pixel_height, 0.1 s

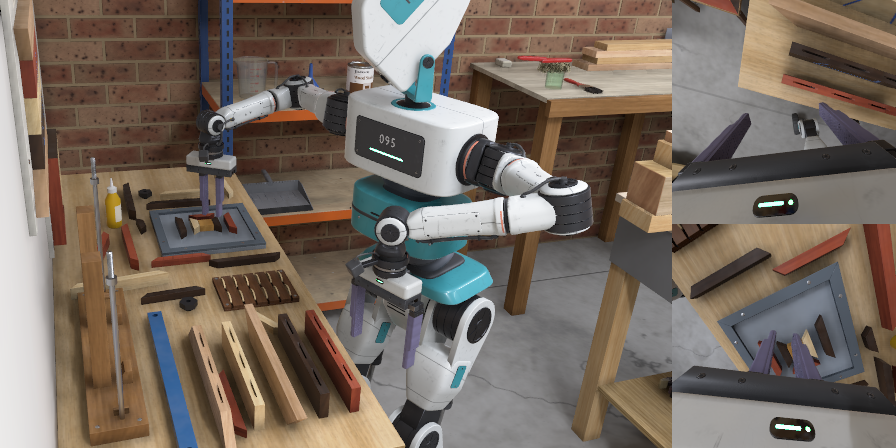R -300 861 1915, 0 100 0, -97 0 23, 30. L 137 819 1222, 0 100 0, -70 0 72, 128. Base. Camera 957, 2 42 91, 100 -6 0

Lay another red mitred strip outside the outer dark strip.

R201217094499539501500 L381344138 B500500500
